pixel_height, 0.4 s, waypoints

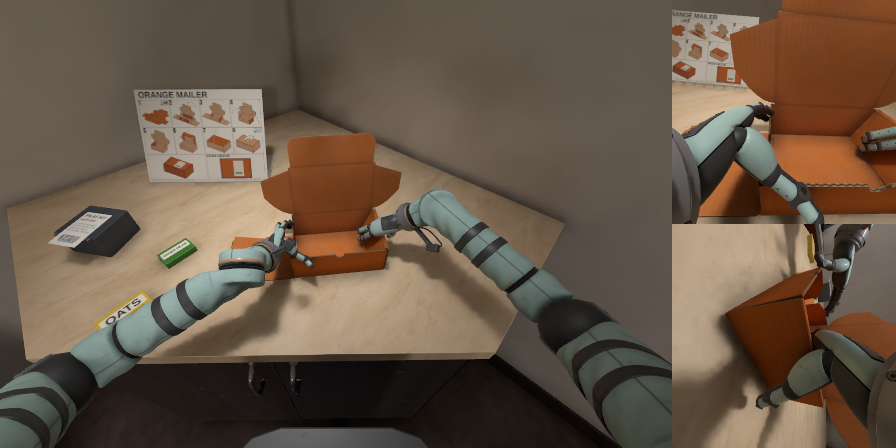R 108 511 481, -5 87 49, -100 -1 -8, 60, tips 13 2 106, 18 83 106, 4 68 105. L -77 474 418, 68 65 33, 43 2 -90, 81, tips 13 31 89, 18 -110 90, 3 -111 91. Base. Head 0 41. Camera 543, 0 70 72, 100 0 0

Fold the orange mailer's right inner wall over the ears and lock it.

R375234035500500512494t500504500i500497501m500497499 L304245061495500498500t499500500i488509504m500500500
